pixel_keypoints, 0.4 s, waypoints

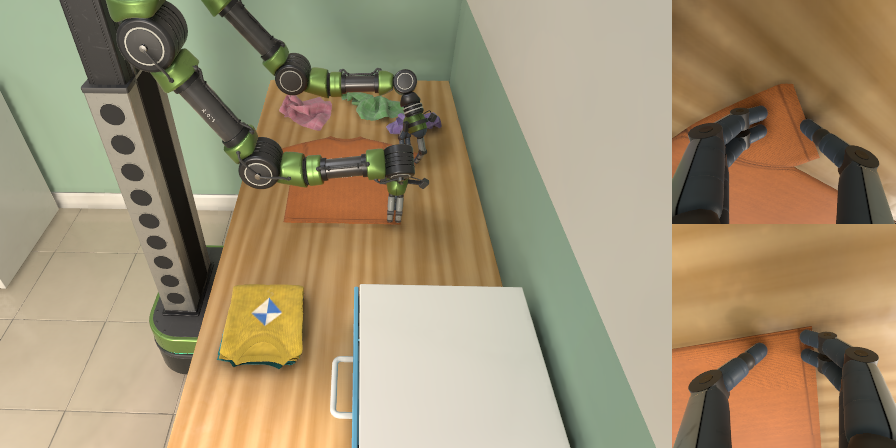R 167 -35 1468, 1 74 67, -12 67 -73, 36, tips 0 -27 145, 12 26 147, -12 26 146. L 248 -226 1675, 2 74 68, 48 59 -65, 36, tips 0 27 145, 12 -26 147, -12 -26 147. Base. Camera 1765, -1 -74 -67

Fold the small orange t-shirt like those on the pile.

R560429503557476494557482512t500524491i500481494m500481495 L577348503575397510572392496t500476491i500519494m500519494 B500500500
